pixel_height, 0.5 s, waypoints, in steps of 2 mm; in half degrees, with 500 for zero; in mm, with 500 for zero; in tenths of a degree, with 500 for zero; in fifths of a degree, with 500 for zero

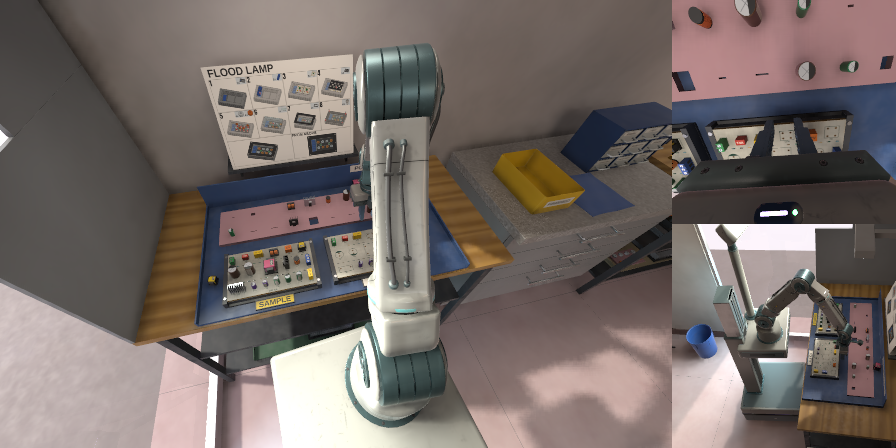R 101 645 560, 0 100 -1, 97 0 23, 28. Base. Head -18 51. Camera 1531, 0 78 63, 100 0 0

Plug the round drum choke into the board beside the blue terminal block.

R328192435500500500500 B500500500 E501500
